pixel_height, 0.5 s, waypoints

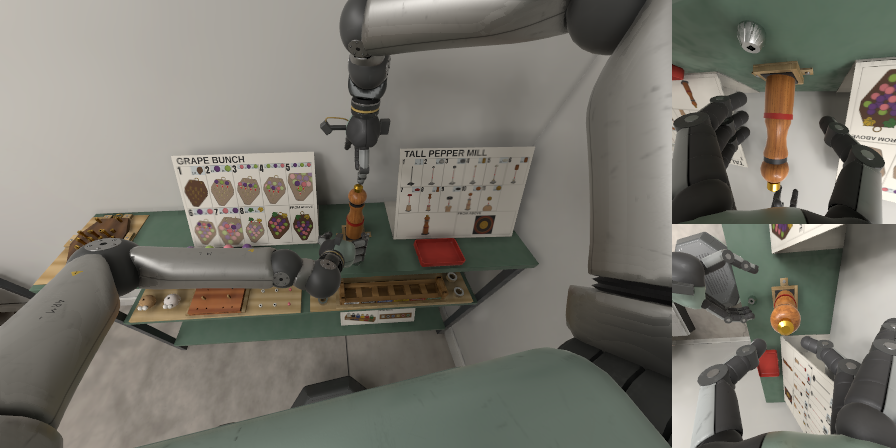R 62 355 488, 1 100 -1, -7 1 100, 40, tips 0 -30 145, 23 103 129, 0 27 146, -23 103 129. L 29 537 401, 24 53 81, -96 0 29, 84, tips 0 52 145, 23 -50 147, 0 -50 147, -23 -50 147. Base. Camera 635, 0 76 65, 100 0 0

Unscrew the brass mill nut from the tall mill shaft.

R358171277501500500501t500500500i500501500m500500500r500501500 L345238095500500500499t500498500i500500500m500500500r500500500 B500500500
